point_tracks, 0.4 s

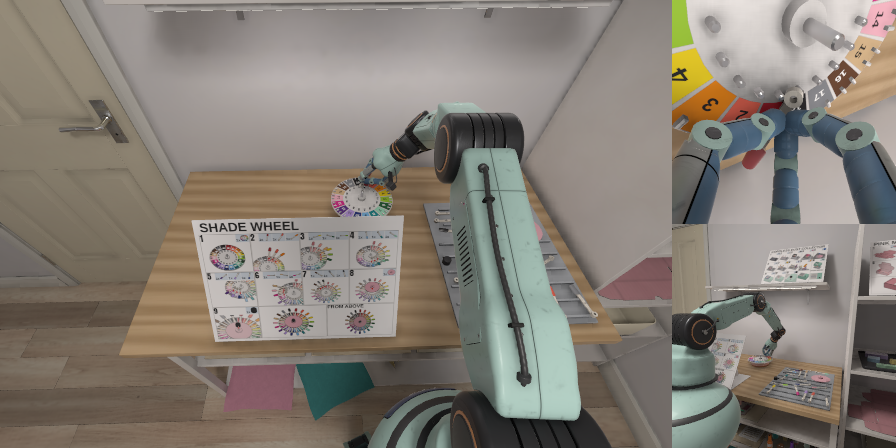R 93 -141 978, -51 37 77, -73 -65 -18, 0, tips 0 -7 146, 6 5 146, -6 5 146. Base. Camera 741, 0 -63 -78
0: (389.4, 157.7, 0.885)
1: (366.9, 180.1, 0.980)
2: (362.3, 175.8, 0.976)
3: (0.000, -0.007, 0.146)
4: (0.006, 0.005, 0.146)
5: (-0.006, 0.005, 0.146)
base: (0.000, 0.000, 0.000)

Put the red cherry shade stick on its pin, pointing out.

0: (390.0, 154.1, 0.875)
1: (367.9, 177.9, 0.970)
2: (361.7, 172.0, 0.966)
3: (0.000, 0.007, 0.137)
4: (-0.011, -0.007, 0.133)
5: (0.012, -0.007, 0.133)
